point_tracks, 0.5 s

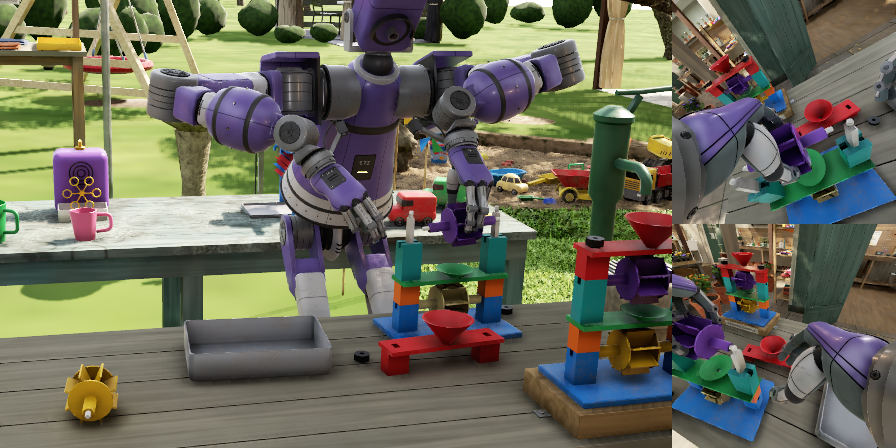R 63 12 1749, 44 81 40, 36 25 -90, 44, tips 15 17 124, 24 76 125, 7 77 125, -10 40 66. L 233 -5 1790, -10 97 22, -39 -25 89, 57, tips 15 -11 124, 23 -86 125, 7 -80 125, -10 -41 57. Base. Camera 665, 4 -97 -25
0: (341.2, 174.7, 1.701)
1: (363.1, 224.9, 1.778)
2: (377.0, 233.9, 1.720)
3: (0.015, 0.017, 0.124)
4: (0.024, 0.076, 0.125)
5: (0.007, 0.077, 0.125)
6: (-0.010, 0.040, 0.066)
10: (469.1, 156.5, 1.763)
11: (450.2, 215.2, 1.824)
12: (471.1, 225.2, 1.756)
13: (0.015, -0.011, 0.124)
14: (0.023, -0.086, 0.125)
15: (0.007, -0.080, 0.125)
16: (-0.010, -0.041, 0.057)
base: (0.000, 0.000, 0.000)

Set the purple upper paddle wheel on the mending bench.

0: (341.3, 174.8, 1.701)
1: (363.2, 225.1, 1.777)
2: (377.1, 234.0, 1.720)
4: (0.024, 0.075, 0.125)
6: (-0.009, 0.040, 0.065)
10: (513.7, 183.6, 1.705)
11: (494.9, 244.5, 1.759)
12: (513.7, 253.7, 1.704)
13: (0.016, -0.031, 0.122)
14: (0.022, -0.073, 0.124)
15: (0.006, -0.072, 0.123)
16: (-0.010, -0.042, 0.056)
